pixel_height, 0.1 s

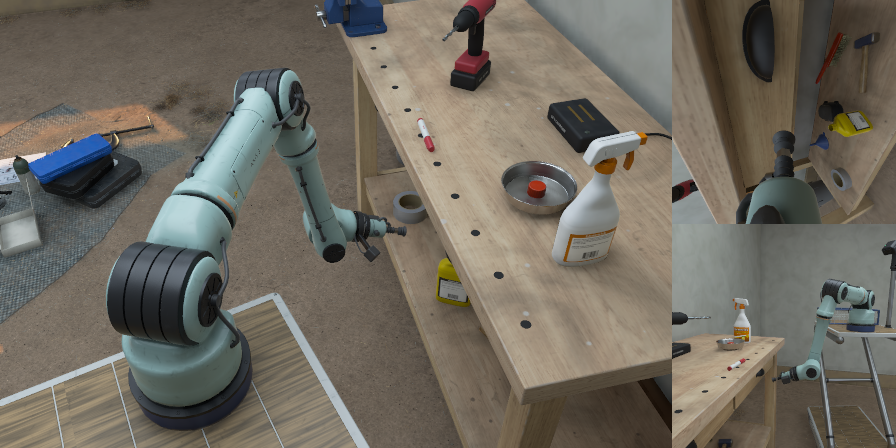R 110 984 1067, 92 34 19, -27 91 -32, 40. Camera 1027, -3 67 75, 100 5 0

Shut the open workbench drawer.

done
